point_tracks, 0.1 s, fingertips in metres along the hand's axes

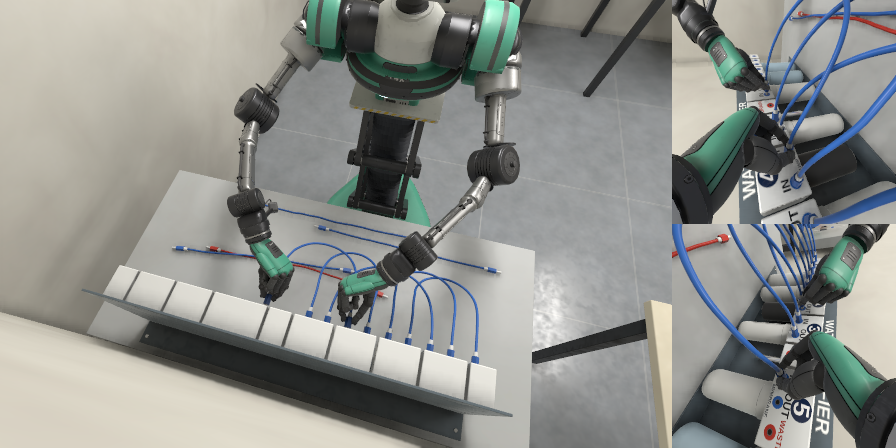R -154 164 838, -30 89 34, 90 38 -22, 2, tips 10 35 124, 16 59 126, 7 45 63, -10 43 57, -22 42 52. L 31 211 807, -20 95 25, 96 24 -14, 1, tips 17 -36 124, 18 -59 126, 6 -45 63, -10 -43 56, -22 -41 51. Base. Camera 1022, -2 -45 -89
0: (281.6, 248.4, 0.798)
1: (264.9, 291.1, 0.840)
2: (272.9, 295.1, 0.836)
3 thumb: (0.010, 0.035, 0.124)
4 index: (0.016, 0.059, 0.126)
5 middle: (0.007, 0.045, 0.063)
6 ring: (-0.010, 0.043, 0.057)
7 little: (-0.022, 0.042, 0.052)
10: (360.1, 268.1, 0.777)
11: (353.3, 318.3, 0.806)
12: (344.1, 315.7, 0.809)
13 thumb: (0.017, -0.036, 0.124)
14 index: (0.018, -0.059, 0.126)
15 middle: (0.006, -0.045, 0.063)
16 ring: (-0.010, -0.043, 0.056)
17 little: (-0.022, -0.041, 0.051)
base: (0.000, 0.000, 0.000)

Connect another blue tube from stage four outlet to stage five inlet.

0: (280.7, 251.0, 0.795)
1: (264.4, 293.8, 0.838)
2: (271.7, 297.5, 0.834)
3 thumb: (0.013, 0.043, 0.122)
4 index: (0.017, 0.052, 0.123)
10: (360.0, 269.1, 0.777)
11: (352.9, 319.2, 0.805)
12: (344.3, 316.7, 0.808)
13 thumb: (0.014, -0.054, 0.117)
14 index: (0.019, -0.041, 0.119)
15 middle: (0.006, -0.045, 0.062)
17 little: (-0.021, -0.041, 0.051)
